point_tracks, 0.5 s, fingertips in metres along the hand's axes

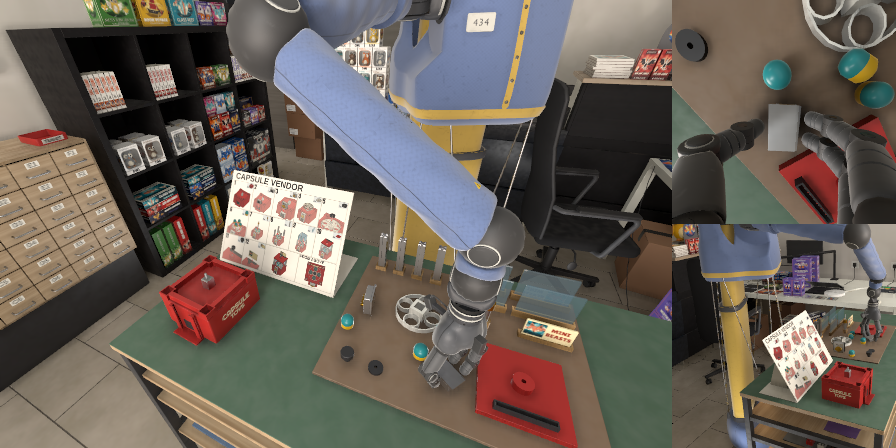R 235 307 641, 3 83 55, 87 -30 40, 51, tips 0 -38 177, 15 36 178, -15 36 178. Base. Camera 650, -2 -84 -55
0: (457.7, 332.7, 0.575)
1: (434.3, 377.4, 0.627)
2: (458.7, 360.9, 0.656)
3 thumb: (0.000, -0.038, 0.177)
4 index: (0.015, 0.036, 0.178)
5 middle: (-0.015, 0.036, 0.178)
base: (0.000, 0.000, 0.000)

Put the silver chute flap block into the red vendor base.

0: (456.6, 334.6, 0.579)
1: (434.6, 378.3, 0.632)
2: (456.9, 363.1, 0.658)
3 thumb: (0.000, -0.033, 0.177)
4 index: (0.015, 0.031, 0.178)
5 middle: (-0.015, 0.032, 0.178)
